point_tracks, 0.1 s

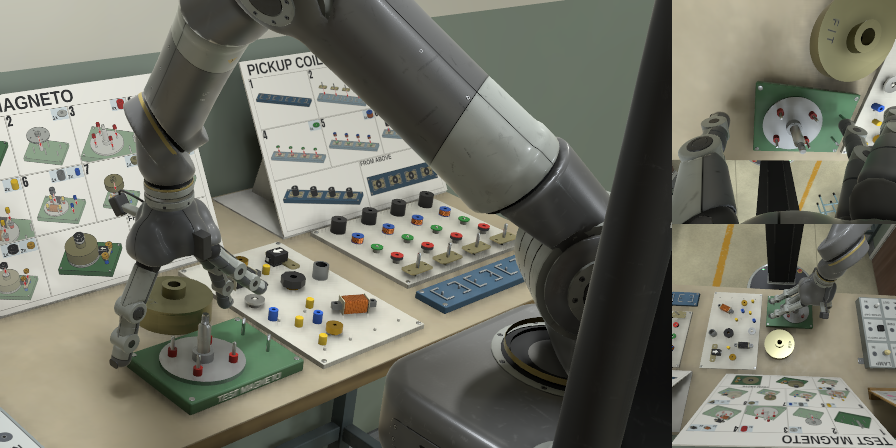R -206 124 1429, -4 87 49, 66 -35 67, 152, tips 0 -88 178, 30 125 156, 0 88 179, -30 123 159. Camera 778, 11 -91 -40
0: (170.3, 238.7, 1.370)
1: (120.9, 348.6, 1.371)
2: (222.5, 293.4, 1.487)
3: (0.000, -0.088, 0.178)
4: (0.030, 0.125, 0.156)
5: (0.000, 0.088, 0.179)
6: (-0.030, 0.123, 0.159)

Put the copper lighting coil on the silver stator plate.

3: (0.000, -0.092, 0.176)
5: (0.000, 0.091, 0.178)
6: (-0.030, 0.125, 0.156)
